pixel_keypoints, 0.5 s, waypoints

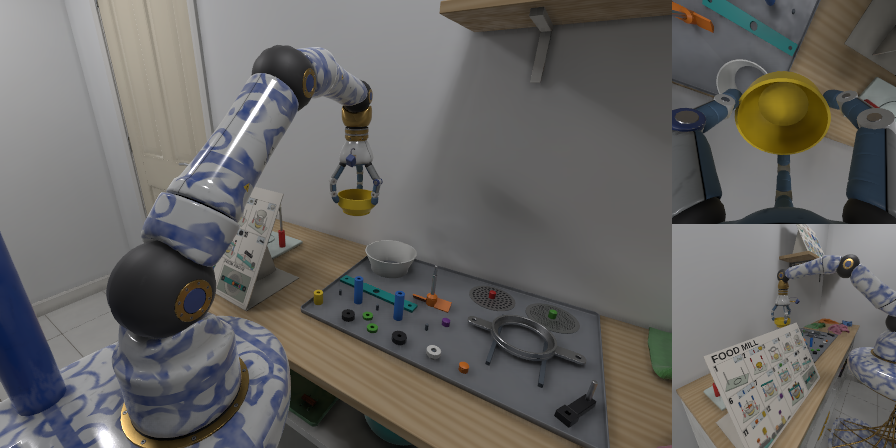R 56 -79 886, 2 91 41, -75 -26 62, 100, tips 0 -59 147, 49 28 147, -51 29 147. Base. Camera 504, 0 -92 -38

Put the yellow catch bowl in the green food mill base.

R519390500534461505505449495t500508500i489494500m512494499 B501610499
